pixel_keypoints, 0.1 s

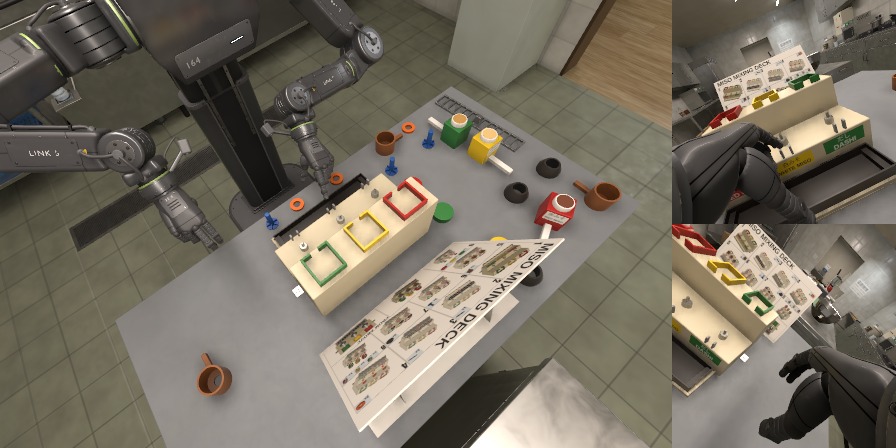R -260 14 648, 10 47 88, 62 66 -42, 54, tips 13 6 105, 20 73 105, 5 73 105, -8 34 56, -18 33 50. L -53 -93 785, -3 76 65, -64 -51 57, 56, tips 13 7 104, 14 -87 105, 5 -36 69, -8 -34 55, -18 -33 50. Base. Camera 750, -10 -47 -88

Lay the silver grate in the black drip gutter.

R341462500364490502382530498t500500500i500500500m500500500r500500500l500500500 L477375500468431503488454497t499503499i499498499m500501495r500500500l500500500 B500500500
